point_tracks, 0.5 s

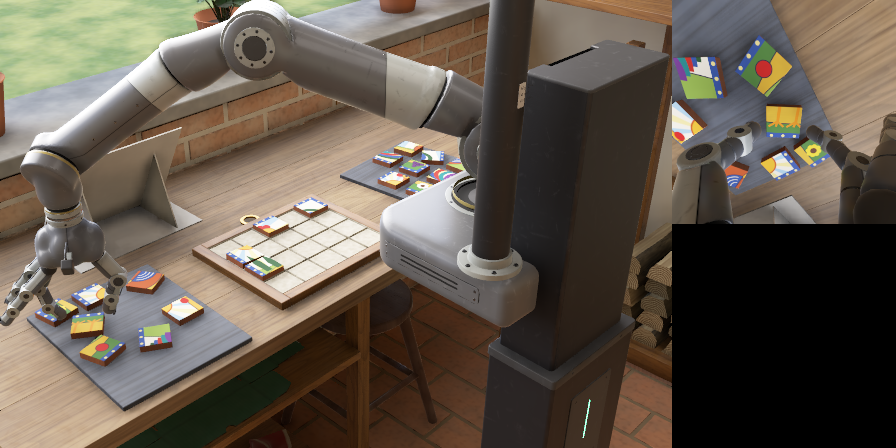R -446 145 1473, 2 87 49, -98 11 -15, 61, tips 0 -43 176, 30 125 157, 0 41 178, -30 125 157. Base. Camera 906, -2 -87 -49
0: (70.6, 247.0, 1.414)
1: (106.1, 302.4, 1.479)
2: (58.8, 307.9, 1.467)
3: (0.000, -0.043, 0.176)
4: (0.030, 0.125, 0.157)
5: (0.000, 0.041, 0.178)
6: (-0.030, 0.125, 0.157)
base: (0.000, 0.000, 0.000)

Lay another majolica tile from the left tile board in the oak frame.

0: (73.4, 259.2, 1.426)
1: (106.0, 313.8, 1.491)
2: (64.0, 318.9, 1.480)
3: (0.000, -0.038, 0.176)
5: (0.000, 0.037, 0.178)
6: (-0.030, 0.124, 0.157)
